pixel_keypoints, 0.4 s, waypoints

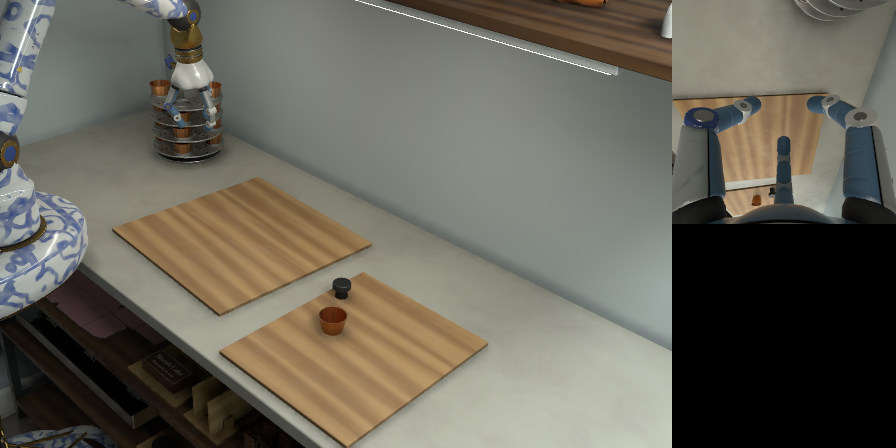R -314 -237 1850, 3 83 56, 98 -14 15, 60, tips 0 -38 146, 33 19 146, -33 19 146. Base. Camera 917, 4 -86 -50

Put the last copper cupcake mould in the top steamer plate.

R385322442373400443407395443t500501500i500500500m501500500 B500500500
